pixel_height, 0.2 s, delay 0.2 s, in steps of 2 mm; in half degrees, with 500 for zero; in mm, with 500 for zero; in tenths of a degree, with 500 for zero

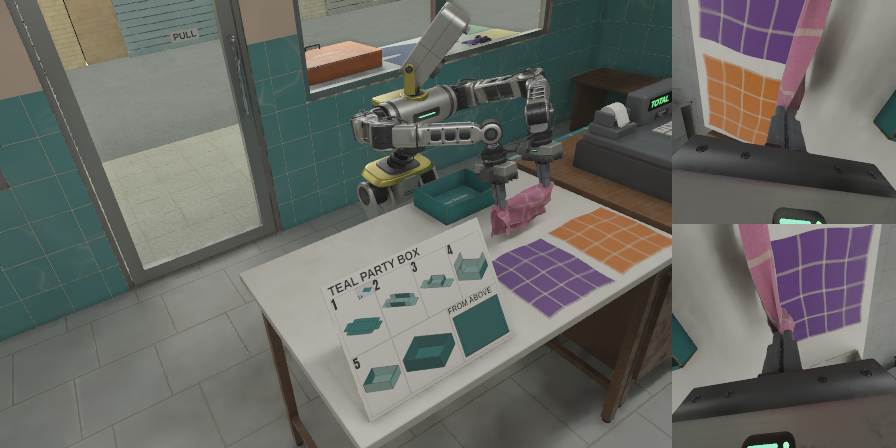R 395 736 1190, 14 96 -23, 50 -27 -83, 2. L 551 735 1283, 14 96 -24, -48 28 83, 2. Base. Camera 1732, -6 54 84, 99 10 0

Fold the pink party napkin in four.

R500202498500500500499 B500500500
